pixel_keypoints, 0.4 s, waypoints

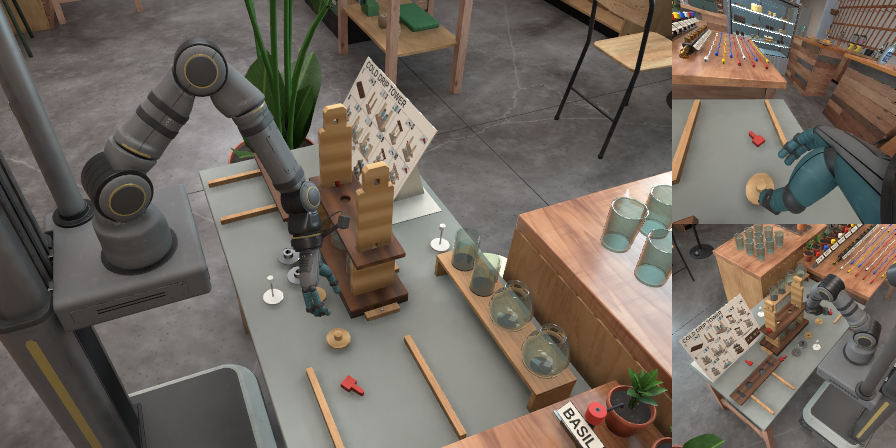R -12 155 1161, 49 70 52, -40 71 -59, 43, tips 13 11 104, 18 67 105, 4 67 105. Base. Camera 1011, -3 -74 -67

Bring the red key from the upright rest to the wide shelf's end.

R499632436519682444501713446t500500500i500500500m500500500
